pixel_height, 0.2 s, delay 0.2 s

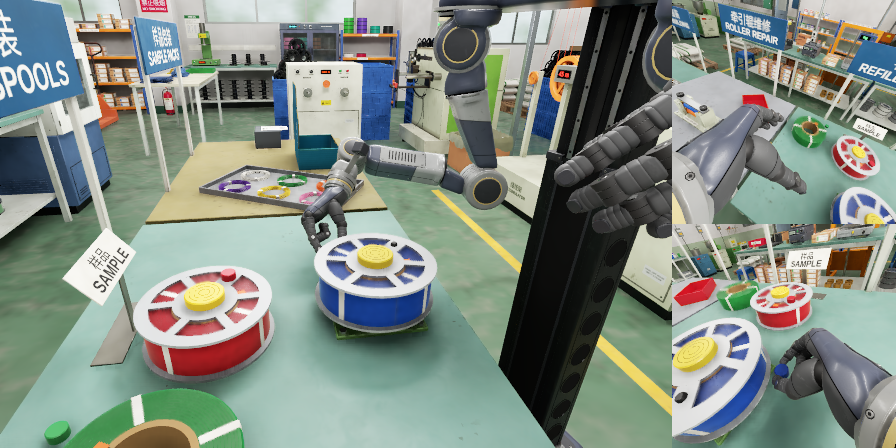R -8 373 669, 28 71 -65, -92 -1 -39, 9, tips 16 30 124, 15 65 125, 7 44 65, -10 41 58, -21 41 52. L 178 76 266, -60 69 40, 59 4 81, 96, tips 15 12 123, 21 -106 124, 4 -106 125, -13 -107 122, -28 -104 102. Base. Camera 428, 0 43 90, 100 0 0

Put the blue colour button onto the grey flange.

R334203156500499500491t501512496i502488496m500500499r499501499l500501499 L591160352500500500500 B500500500
